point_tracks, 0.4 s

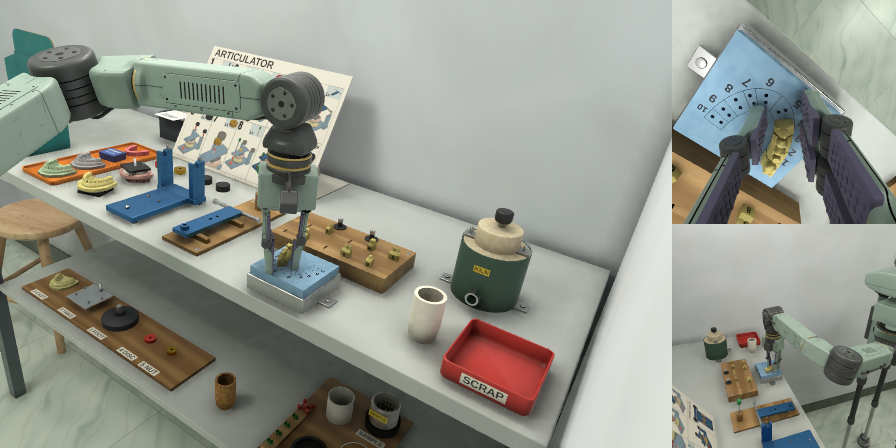R -83 52 802, -10 90 43, -99 -5 -13, 26. Base. Camera 461, 10 -89 -43
0: (286.5, 184.9, 0.750)
1: (296.6, 257.1, 0.805)
2: (266.7, 255.8, 0.799)
base: (0.000, 0.000, 0.000)

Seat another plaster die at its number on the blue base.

0: (295.8, 166.5, 0.742)
1: (305.3, 240.2, 0.799)
2: (275.2, 239.7, 0.790)
